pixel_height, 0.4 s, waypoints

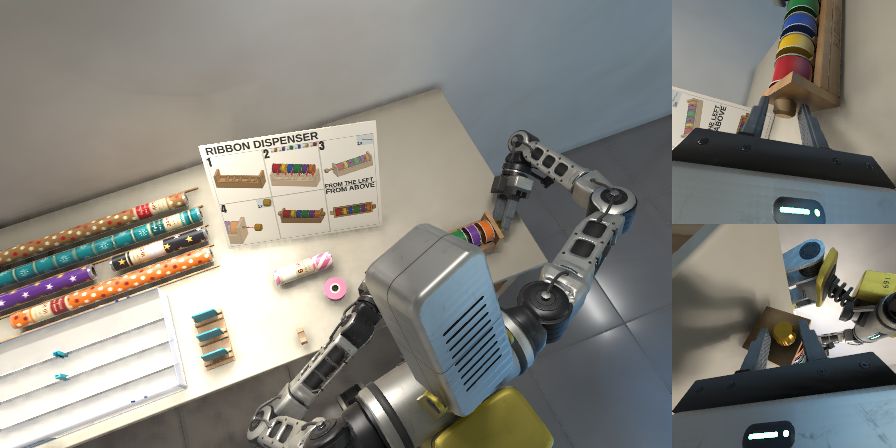R 381 1085 533, -29 46 -84, 19 -83 -52, 41. L 105 1085 423, 47 28 84, 14 91 -38, 41. Base. Camera 1145, -3 90 44, 100 4 0

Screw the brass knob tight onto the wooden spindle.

R500223060533500512500 L393263059462500486501 B500500500
